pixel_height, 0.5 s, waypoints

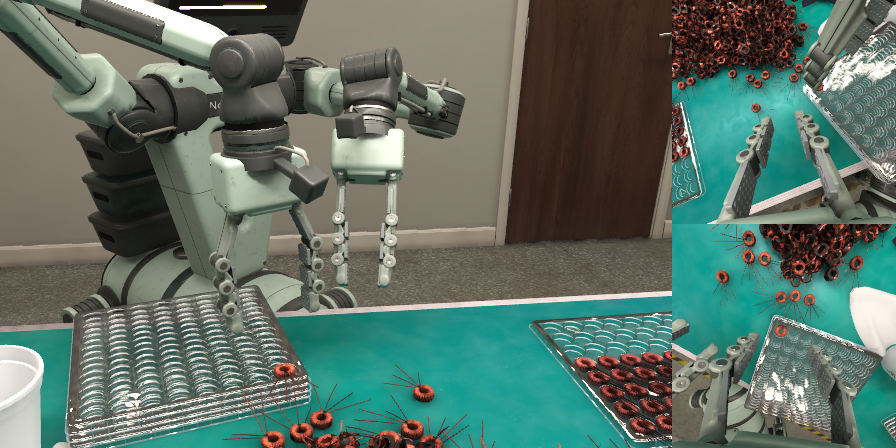R -66 296 559, 6 100 -3, -88 4 -47, 72. L 31 287 631, -5 85 -53, -100 0 10, 34. Camera 408, 0 35 94, 100 0 0

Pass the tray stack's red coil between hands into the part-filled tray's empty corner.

R286322100504513506500 L362267121500500500500
